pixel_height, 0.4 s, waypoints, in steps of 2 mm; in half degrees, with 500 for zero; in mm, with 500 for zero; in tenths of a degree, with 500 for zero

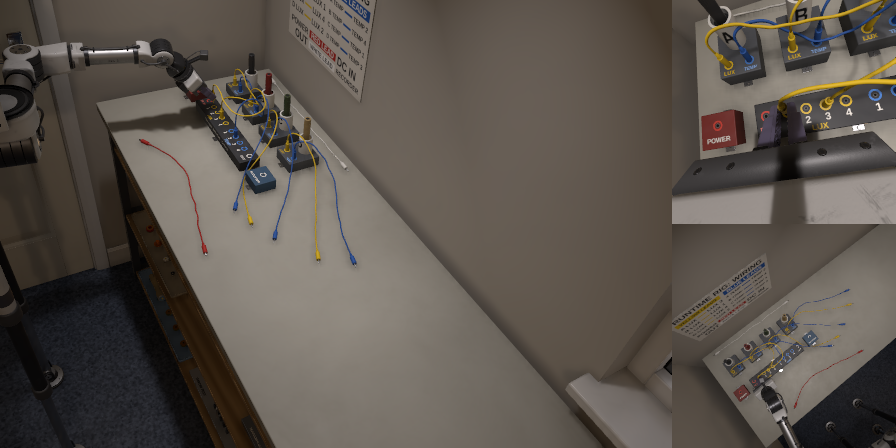R -282 1114 1704, 55 77 33, 51 1 -86, 11. Base. Camera 2047, 7 69 72, 99 -10 0

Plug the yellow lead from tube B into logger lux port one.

R210095464500500500490
